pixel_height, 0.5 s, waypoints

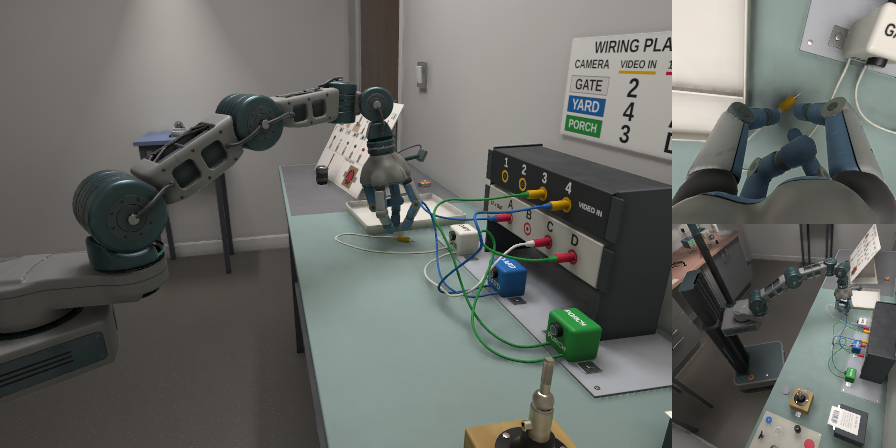R 115 347 953, 14 99 -6, -39 0 -92, 21, tips 0 -20 157, 30 0 158, 0 20 157, 24 0 98. Base. Camera 393, -1 34 94, 100 3 0

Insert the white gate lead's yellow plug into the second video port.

R398228030505510510501i500500499m500500500r500500500 B500500500
